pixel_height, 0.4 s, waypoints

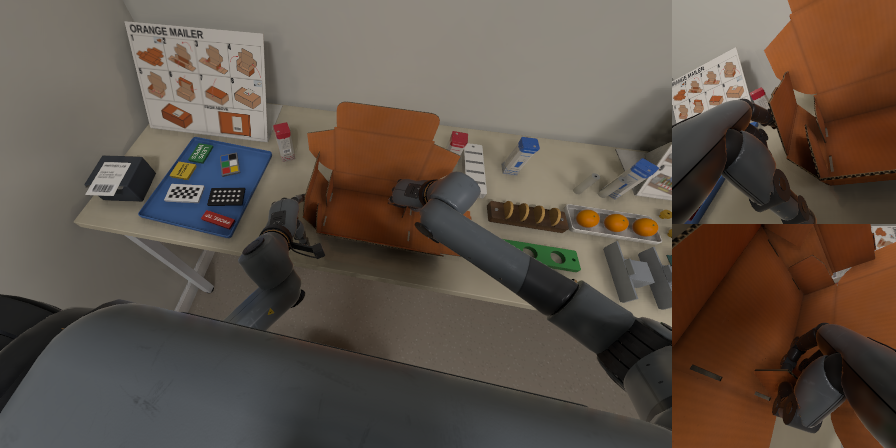R 199 634 427, 31 89 34, -86 12 50, 0, tips 18 37 107, 25 55 107, 6 45 60, -14 42 57. L -83 593 354, 22 91 35, 17 32 -93, 72, tips 17 13 122, 29 -106 123, 6 -44 75, -13 -40 67. Base. Camera 672, 0 87 50, 100 0 0

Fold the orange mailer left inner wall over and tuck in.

R407207024498499500500t502516493i499489493m500499504r500499501 L314211080500499501499t500501500i500502501m500499500r500500500 B500500499
